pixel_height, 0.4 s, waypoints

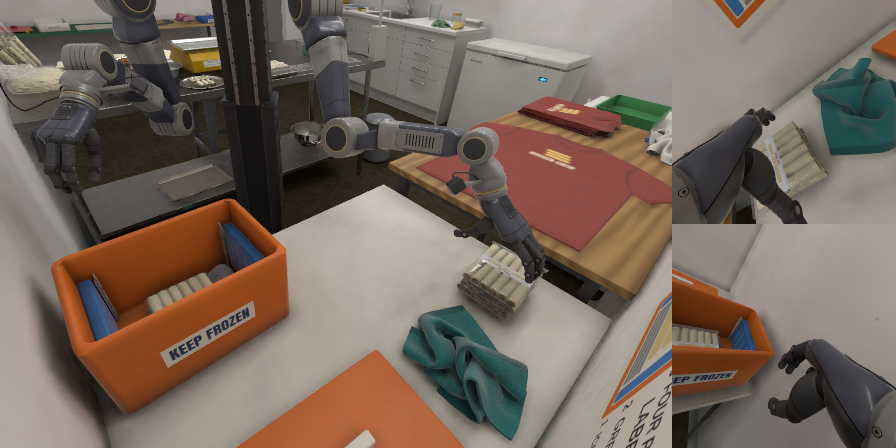R -449 344 530, 0 96 -30, 1 -30 -96, 46, tips 15 17 124, 24 77 125, 6 77 125, -10 40 66, -22 39 59. L 347 480 506, -2 100 1, -66 -2 75, 96, tips 15 36 107, 21 -130 107, 4 -130 108, -12 -131 104, -30 -123 85. Base. Camera 597, 3 62 78, 100 -5 0

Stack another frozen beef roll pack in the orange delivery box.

R083181253t500500500i500500500m500501500r500500500l500500499 L508259106500487499500t500500500i500500500m500500500r500500500l499498498 B500500500
